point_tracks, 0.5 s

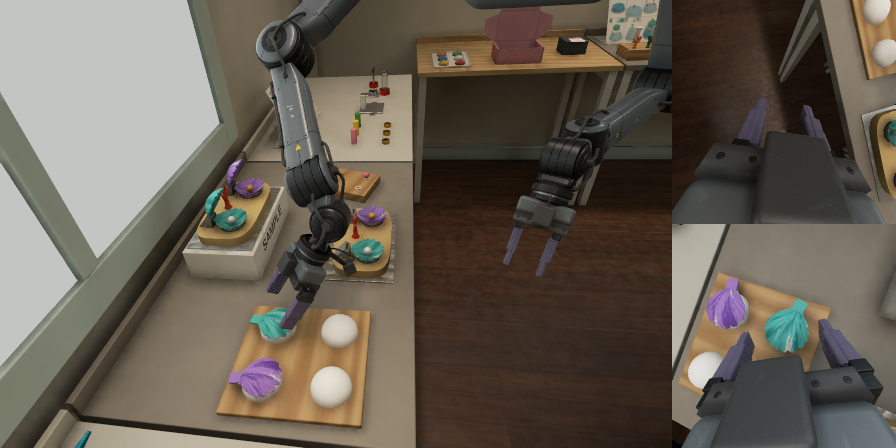R -111 162 812, -49 81 32, -37 -52 77, 94. L 359 77 770, -30 94 14, -85 -33 40, 49. Base. Camera 690, -8 -80 -60
0: (307.8, 256.7, 0.774)
1: (287.8, 323.9, 0.768)
2: (272.9, 285.4, 0.856)
10: (546.5, 203.3, 0.753)
11: (504.7, 256.6, 0.784)
12: (542.2, 269.9, 0.756)
base: (0.000, 0.000, 0.000)

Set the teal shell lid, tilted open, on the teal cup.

0: (305.1, 268.1, 0.786)
1: (285.0, 334.1, 0.781)
2: (270.5, 294.7, 0.868)
10: (546.6, 203.2, 0.753)
11: (504.8, 256.5, 0.784)
12: (542.4, 269.8, 0.756)
